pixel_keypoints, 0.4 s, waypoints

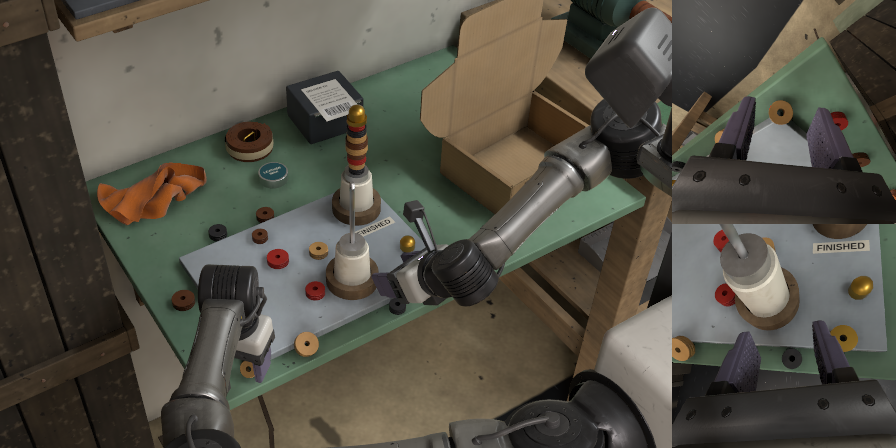R 97 80 1514, -51 6 86, 74 -47 48, 54. L -140 208 1427, 3 67 74, -94 -22 24, 54. Base. Camera 1989, -1 -72 -69

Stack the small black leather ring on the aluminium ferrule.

R598606508542610515580582509 L397632500384694500429713500 B500500500
